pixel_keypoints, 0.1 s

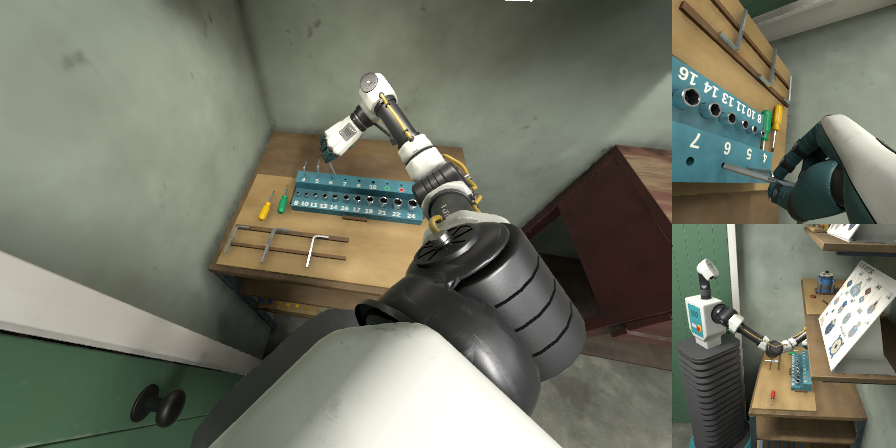R -22 -206 764, -46 21 86, -60 64 -48, 0, tips 15 38 124, 17 55 125, 7 44 68, -10 41 61, -21 40 55. Base. Head -43 55. Camera 658, 0 -56 -83

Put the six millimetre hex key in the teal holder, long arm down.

R511374508494400507490405507t501504499i500497499m500500500r500500500l500499500 B500500500 E500499
